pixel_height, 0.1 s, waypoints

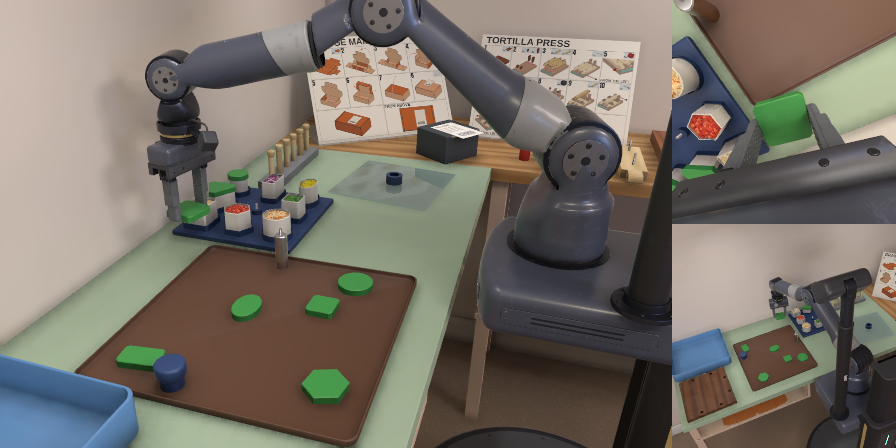R -252 425 944, 0 100 -1, -48 -1 -88, 55. Base. Camera 537, 0 44 90, 100 0 0

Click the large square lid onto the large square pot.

R189199114500503500487 B500500500
